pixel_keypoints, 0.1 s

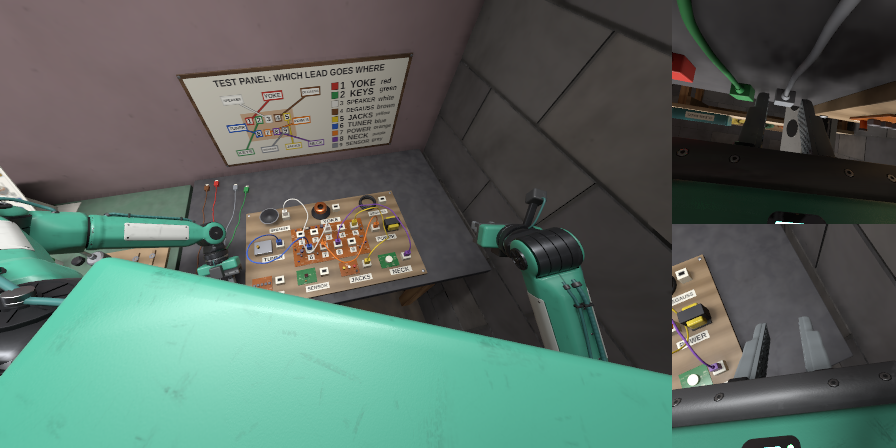R 386 6 585, 14 -21 97, 99 3 -14, 30. L -333 232 702, 24 96 12, 95 -25 17, 30. Base. Camera 737, 0 -53 -85

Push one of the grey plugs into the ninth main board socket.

R674520500636501500656502500 L383556504403606503386613504 B500500500
